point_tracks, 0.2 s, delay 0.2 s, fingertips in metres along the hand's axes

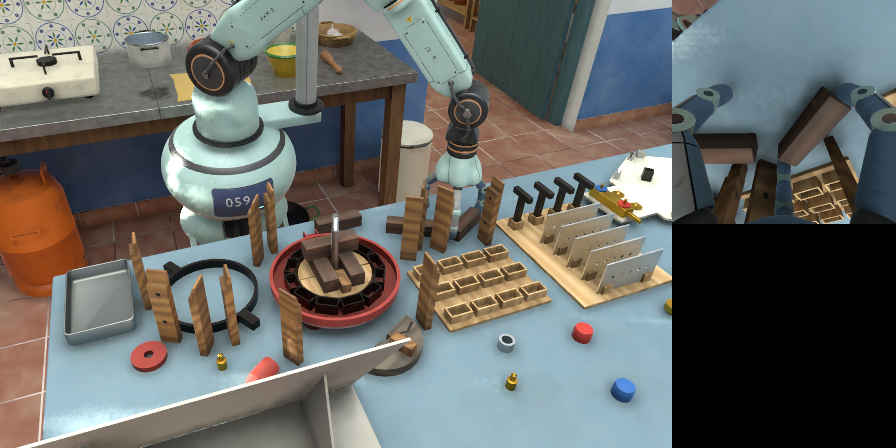R 250 -23 1153, 0 81 59, 78 37 -51, 115, tips 0 -65 146, 57 32 146, -57 33 147. Base. Camera 687, 1 -81 -59
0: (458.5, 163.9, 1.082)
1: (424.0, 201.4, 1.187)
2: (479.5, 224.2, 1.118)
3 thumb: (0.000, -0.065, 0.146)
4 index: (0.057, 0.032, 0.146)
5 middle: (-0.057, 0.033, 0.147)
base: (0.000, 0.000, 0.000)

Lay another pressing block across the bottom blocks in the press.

0: (457.8, 166.8, 1.086)
1: (424.8, 204.4, 1.190)
2: (477.5, 226.1, 1.124)
3 thumb: (0.000, -0.066, 0.147)
4 index: (0.050, 0.029, 0.147)
5 middle: (-0.051, 0.029, 0.148)
